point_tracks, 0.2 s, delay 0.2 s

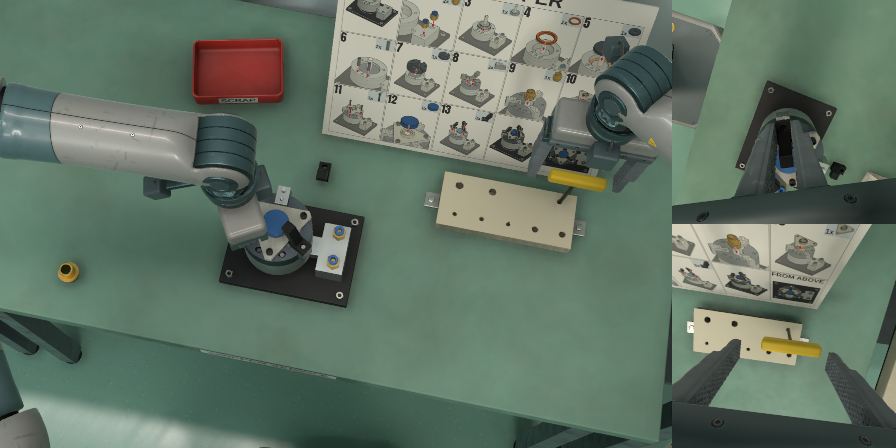R 327 -69 1272, -1 32 95, 98 19 -5, 105. L -124 6 1257, -1 32 95, -32 -90 30, 18. Base. Camera 1328, 1 -32 -95
0: (600.2, 136.7, 1.158)
1: (529.9, 163.9, 1.275)
2: (621.2, 181.0, 1.269)
10: (233.9, 196.3, 1.143)
11: (238.3, 215.0, 1.263)
12: (246.5, 240.2, 1.251)
base: (0.000, 0.000, 0.000)

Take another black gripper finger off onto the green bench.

0: (600.6, 136.8, 1.158)
1: (530.1, 164.0, 1.275)
2: (621.5, 181.1, 1.269)
10: (201.0, 180.3, 1.093)
11: (210.8, 207.5, 1.210)
12: (215.2, 221.3, 1.204)
